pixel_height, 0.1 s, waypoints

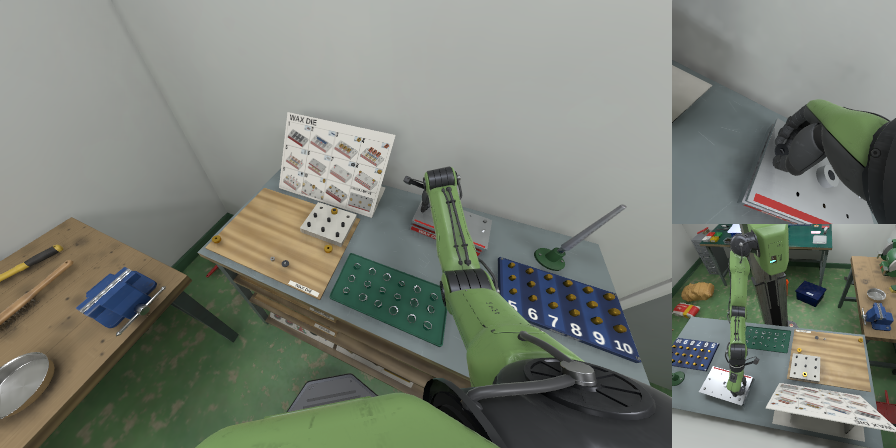R 319 576 563, 0 100 1, 56 -1 83, 15, tips 16 31 124, 25 61 125, 6 62 125, -10 43 56. Base. Camera 648, 0 77 64, 100 0 0

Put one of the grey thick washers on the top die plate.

R424206070500500500485t501510497i498493498m500497498r500499501 B500500499
